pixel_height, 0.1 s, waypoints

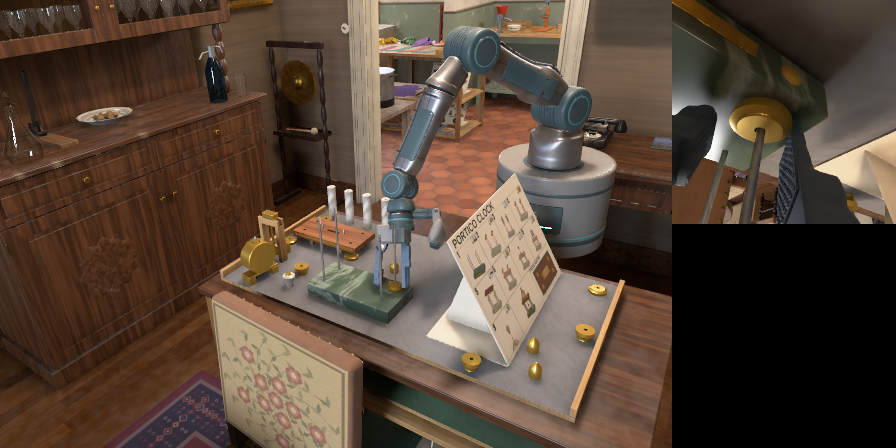R 123 726 1076, -4 83 -55, 97 -10 -21, 50. Base. Camera 796, -3 45 89, 100 6 0

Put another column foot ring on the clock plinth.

R403259139500500500500 B500499500
